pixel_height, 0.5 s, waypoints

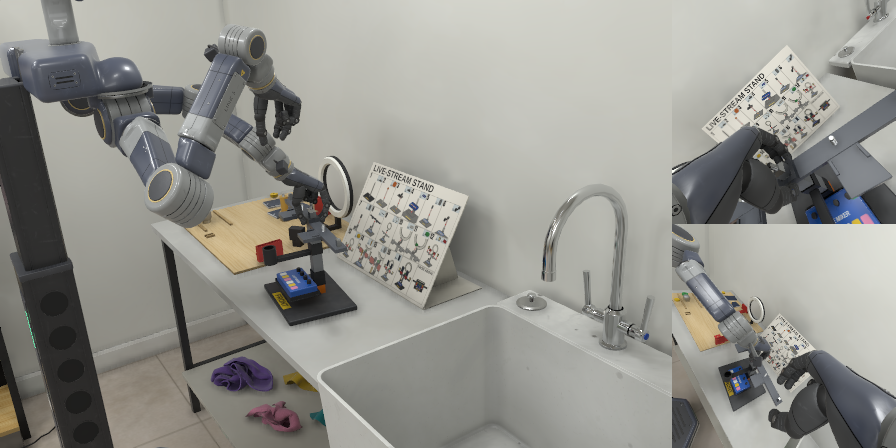R -159 333 1410, -15 98 10, 56 0 83, 35, tips 15 22 125, 23 71 125, 7 72 125, -10 41 66, -22 39 59. L -105 604 1635, 1 100 0, -94 1 -35, 30, tips 16 -24 124, 24 -69 126, 7 -69 125, -10 -43 56, -22 -42 51. Base. Camera 828, -3 36 93, 100 8 0

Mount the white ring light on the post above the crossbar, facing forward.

R271135495500500500501t500500500r500500500l500500499 L311217224500500500509t499504500i500495500m500496500r500502506l501503507 B500500500
